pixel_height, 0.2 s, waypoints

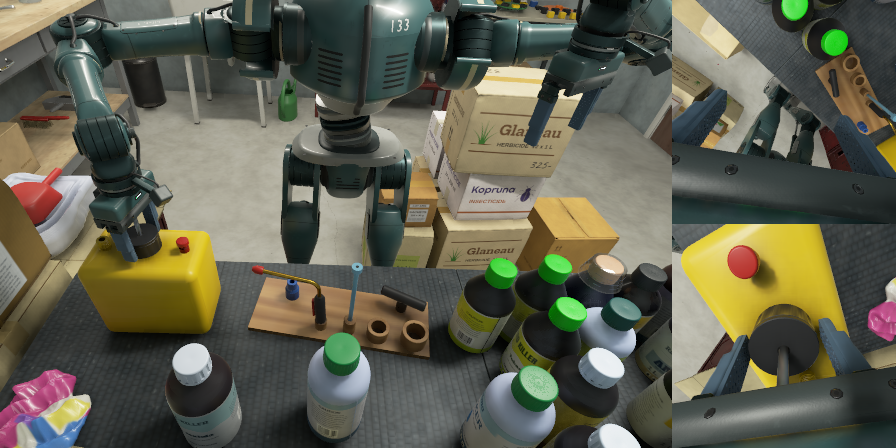R -325 518 515, 0 100 1, -18 1 -98, 69. L 378 293 586, 0 100 -1, -85 0 -53, 110. Base. Camera 731, 4 66 75, 100 -6 0

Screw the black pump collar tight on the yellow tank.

R141238215500445500500 L555128439 B500500500
